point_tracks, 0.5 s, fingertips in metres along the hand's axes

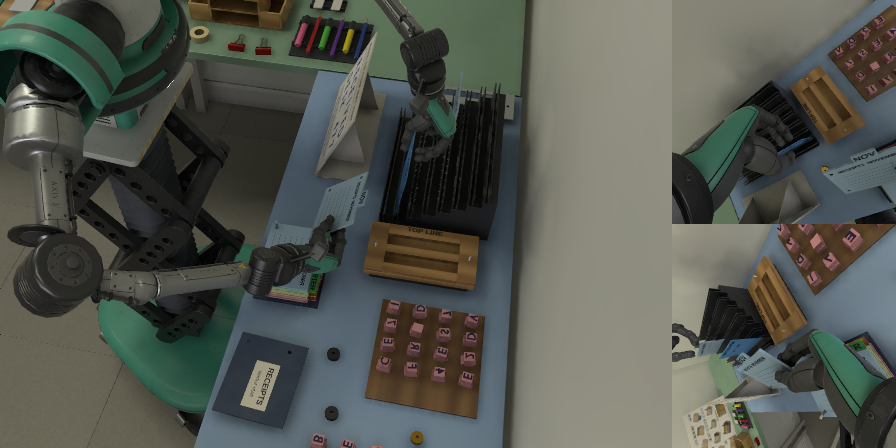R -7 0 1324, 22 -72 65, 58 63 51, 0, tips 15 40 125, 24 55 125, 6 55 125, -10 42 56, -22 41 51. L 147 -141 1323, -45 49 75, -87 -41 -27, 15, tips 15 -32 124, 24 -62 126, 6 -62 125, -10 -40 66, -22 -39 59. Base. Camera 1184, 0 -61 -79
0: (316.2, 271.7, 1.245)
1: (328.1, 219.5, 1.318)
2: (334.3, 226.2, 1.329)
3 thumb: (0.015, 0.040, 0.125)
4 index: (0.024, 0.055, 0.125)
5 middle: (0.006, 0.055, 0.125)
6 ring: (-0.010, 0.042, 0.056)
7 little: (-0.022, 0.041, 0.051)
10: (449.2, 109.7, 1.234)
11: (404.8, 144.2, 1.319)
12: (420.5, 152.3, 1.328)
13 thumb: (0.015, -0.032, 0.124)
14 index: (0.024, -0.062, 0.126)
15 middle: (0.006, -0.062, 0.125)
16 ring: (-0.010, -0.040, 0.066)
17 little: (-0.022, -0.039, 0.059)
base: (0.000, 0.000, 0.000)

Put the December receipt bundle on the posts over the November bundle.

0: (284.6, 287.8, 1.219)
1: (299.5, 234.0, 1.293)
2: (302.5, 241.7, 1.306)
3 thumb: (0.016, 0.054, 0.120)
4 index: (0.022, 0.048, 0.123)
5 middle: (0.006, 0.048, 0.122)
6 ring: (-0.011, 0.042, 0.057)
7 little: (-0.021, 0.041, 0.052)
10: (460.5, 64.7, 1.283)
11: (433.7, 109.4, 1.378)
12: (451.1, 113.7, 1.378)
13 thumb: (0.015, -0.031, 0.124)
15 middle: (0.006, -0.061, 0.125)
17 little: (-0.021, -0.039, 0.059)
